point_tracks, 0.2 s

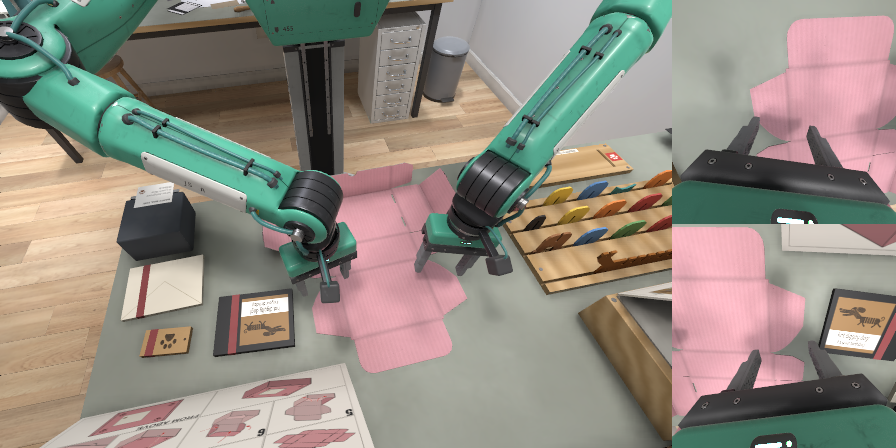R -22 100 572, 5 59 81, -91 36 -20, 70. L 196 80 597, -10 65 76, -99 -9 -5, 70. Base. Camera 579, -2 -59 -80
0: (316.3, 243.1, 0.475)
1: (345.6, 269.2, 0.581)
2: (299.7, 288.7, 0.563)
10: (464.9, 224.6, 0.507)
11: (415.6, 263.7, 0.595)
12: (462.4, 267.6, 0.600)
base: (0.000, 0.000, 0.000)

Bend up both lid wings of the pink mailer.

0: (313.0, 268.7, 0.480)
1: (344.9, 294.0, 0.581)
2: (296.7, 305.7, 0.574)
10: (467.9, 242.2, 0.509)
11: (421.5, 280.8, 0.597)
12: (466.0, 275.2, 0.609)
